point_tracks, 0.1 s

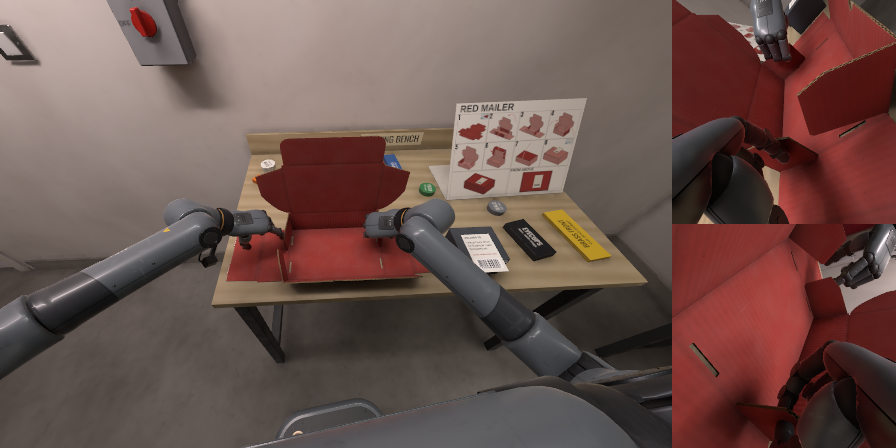R 121 22 738, 12 9 99, -99 -1 12, 0, tips 18 32 106, 24 47 106, 6 45 63, -14 43 57. L -198 42 708, 1 41 91, -91 38 -16, 53, tips 17 2 124, 28 -93 125, 6 -44 75, -13 -40 66. Base. Head -10 50. Camera 618, 0 -65 -76
0: (379.0, 227.9, 0.620)
1: (380.2, 230.8, 0.737)
2: (373.2, 230.7, 0.740)
3: (0.018, 0.032, 0.106)
4: (0.024, 0.047, 0.106)
5: (0.006, 0.045, 0.063)
6: (-0.014, 0.043, 0.057)
10: (250.0, 220.2, 0.598)
11: (250.9, 243.4, 0.702)
12: (276.1, 233.0, 0.714)
13: (0.017, 0.002, 0.124)
14: (0.028, -0.093, 0.125)
15: (0.006, -0.044, 0.075)
16: (-0.013, -0.040, 0.066)
base: (0.000, 0.000, 0.000)
head: (-0.175, 0.871)

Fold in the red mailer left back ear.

0: (378.6, 230.0, 0.630)
1: (380.2, 233.1, 0.747)
2: (373.3, 233.0, 0.750)
3: (0.021, 0.051, 0.096)
4: (0.023, 0.029, 0.091)
6: (-0.013, 0.043, 0.057)
10: (255.3, 221.5, 0.598)
11: (255.3, 244.7, 0.702)
12: (280.6, 234.3, 0.714)
13: (0.017, 0.001, 0.124)
14: (0.028, -0.094, 0.124)
15: (0.006, -0.044, 0.074)
head: (-0.173, 0.871)
